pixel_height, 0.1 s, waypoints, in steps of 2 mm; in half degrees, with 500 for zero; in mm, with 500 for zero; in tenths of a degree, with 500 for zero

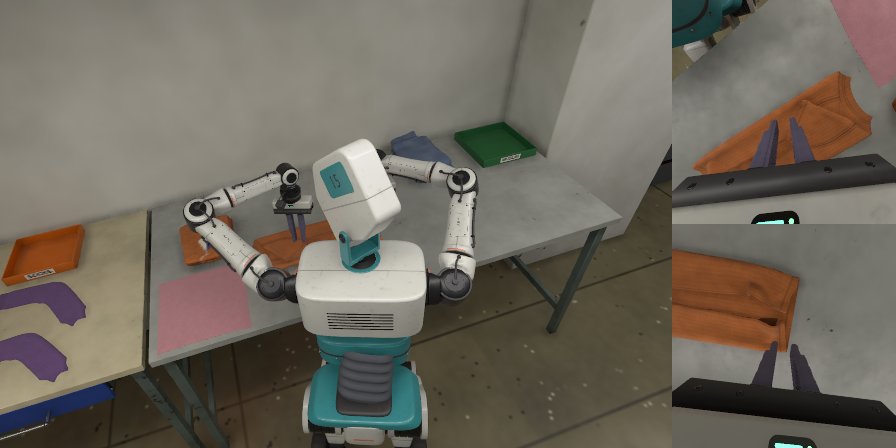R 71 1044 1169, -1 100 1, 95 0 30, 24. L -210 1030 1073, 3 99 -12, -99 4 14, 21. Base. Camera 1936, -5 67 74, 100 8 0

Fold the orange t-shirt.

R376218445504500501503 L301234453503519498500 B500500500
